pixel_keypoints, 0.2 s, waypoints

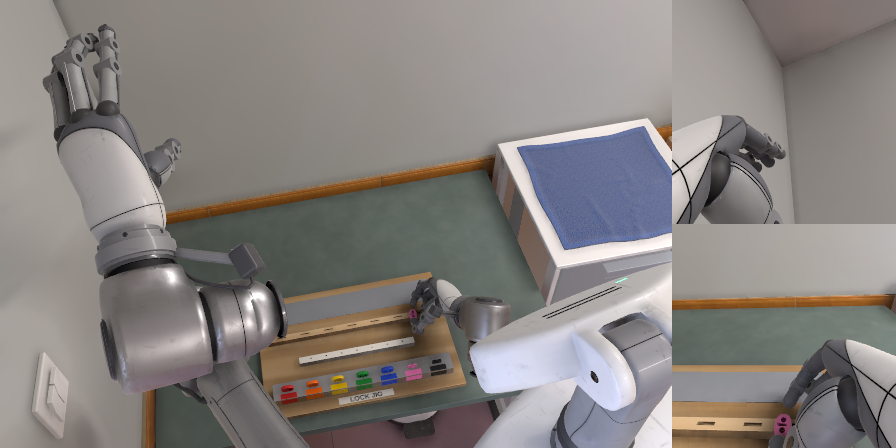R 162 189 1406, -53 52 68, 7 -76 64, 17, tips 16 27 122, 18 75 124, 7 47 80, -11 43 71. L -183 -118 622, -3 -64 77, 44 68 58, 104, tips 9 10 133, 25 -112 135, 6 -113 135, -11 -113 131. Base. Camera 1235, -8 -65 -76

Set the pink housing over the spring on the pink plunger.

R612593501576642502576623499t500500500m500500500r500500500 L275421500 B500500500
